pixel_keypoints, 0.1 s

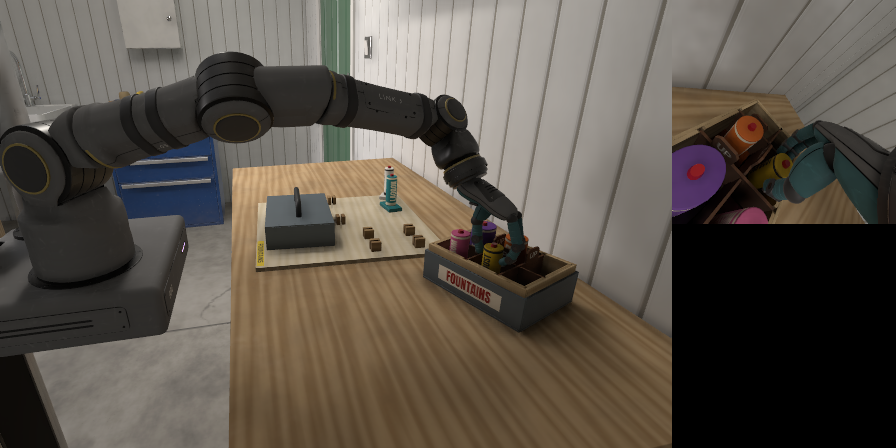R 242 43 625, 4 92 38, 60 28 -75, 33, tips 12 17 104, 18 62 105, 3 63 106. Base. Camera 370, -1 -92 -39

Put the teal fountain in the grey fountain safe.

R664422498639526500673546495t501499500i500500500m500500500 B500500500
